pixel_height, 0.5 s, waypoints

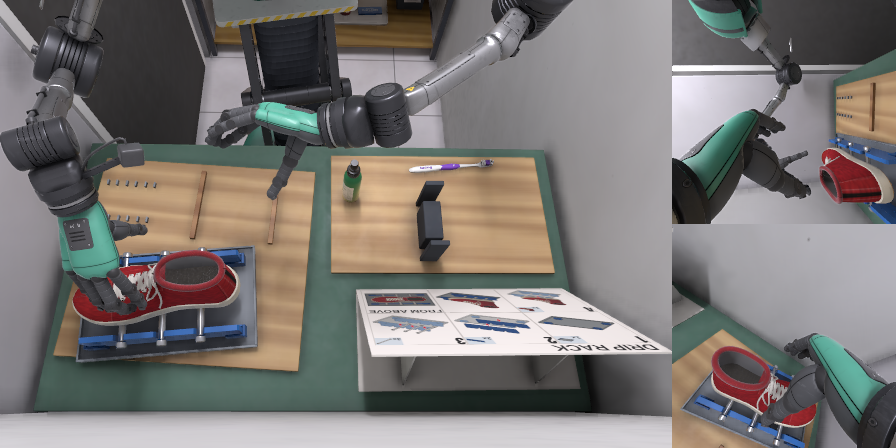R -279 675 189, 18 98 2, 9 1 -100, 96, tips 15 -12 123, 21 104 125, 4 106 125, -13 107 122, -28 104 102. L -114 599 324, -64 60 -48, 71 21 -68, 92, tips 15 8 124, 21 -97 127, 4 -102 125, -12 -102 122, -28 -101 104. Base. Camera 911, 2 93 36, 100 -3 0

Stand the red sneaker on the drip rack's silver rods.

R135264244500500500500t500500500i500502500m500500500r500499500l500500500 L247163312500500500501t500500500i500496498m500500500r500500500l500500501 B500500500
